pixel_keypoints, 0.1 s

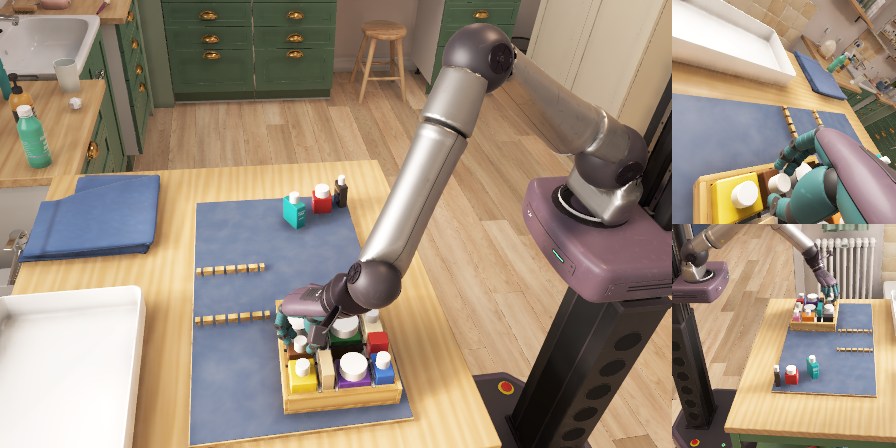R -62 203 973, -6 76 65, -84 -39 38, 27, tips 15 26 124, 24 68 125, 6 68 125, -10 41 62, -21 39 57. Base. Camera 872, 6 -78 -63

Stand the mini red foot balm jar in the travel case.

R466586489477669489452648491t501500501i500500500m501500500r500500502l500501502 B500500500
